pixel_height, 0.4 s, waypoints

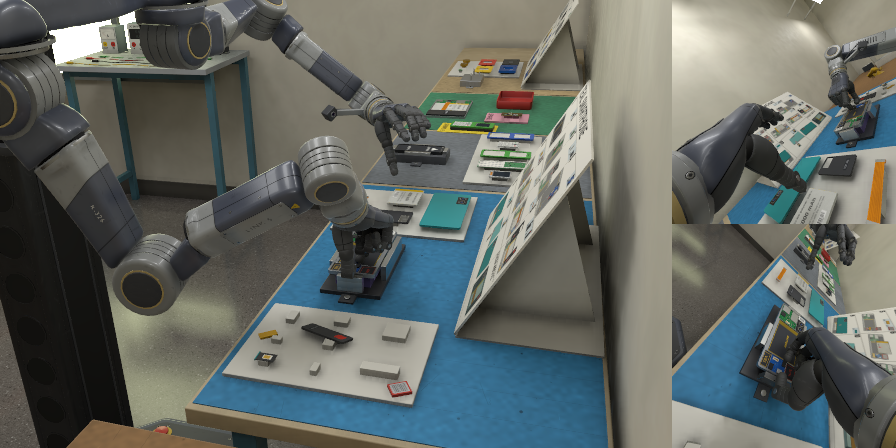R 14 495 943, 5 100 1, 36 -3 93, 10, tips 18 29 106, 18 64 109, 7 45 65, -10 42 57, -21 40 53. L 107 411 1251, 22 64 -74, -19 77 61, 96, tips 15 12 123, 21 -106 124, 4 -106 125, -13 -107 122, -28 -104 102. Base. Camera 528, -2 40 91, 100 4 0

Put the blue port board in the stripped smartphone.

R357269033500500500502t500498500i500502500m500500500r500499500l500500500 L400152117500499500500 B500500500
